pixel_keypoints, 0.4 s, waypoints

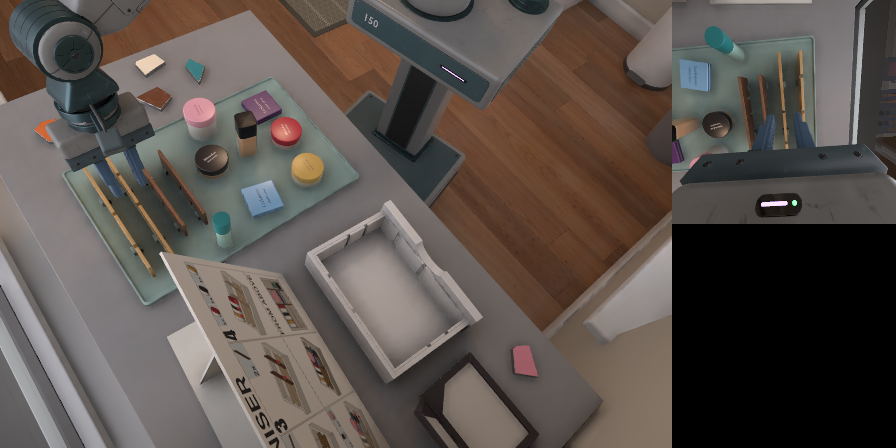R -300 -61 681, -2 60 80, -77 50 -39, 26. Camera 721, 14 -45 -88

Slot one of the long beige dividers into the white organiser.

R277388600317460586290480588
